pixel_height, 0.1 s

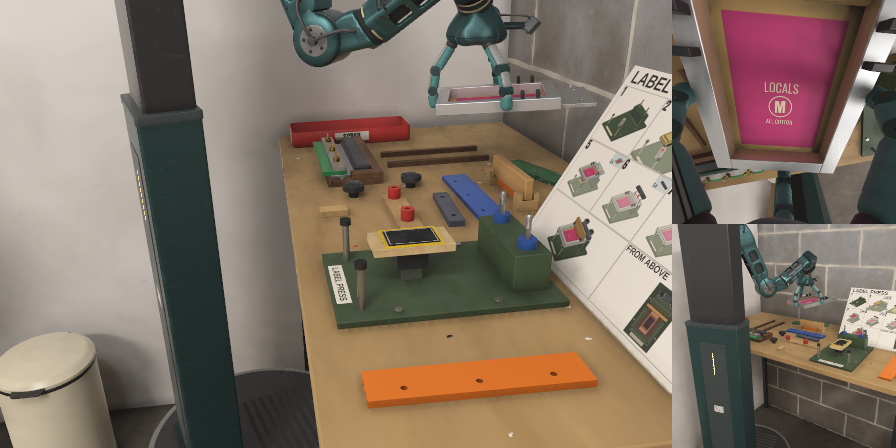R 234 220 1072, 0 100 0, -62 0 -78, 148, tips 0 -102 141, 83 48 144, -58 33 156. Base. Camera 412, -1 39 92, 100 4 0

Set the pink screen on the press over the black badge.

R472096193500500499496t505534511i471469510m505478501 B499500506
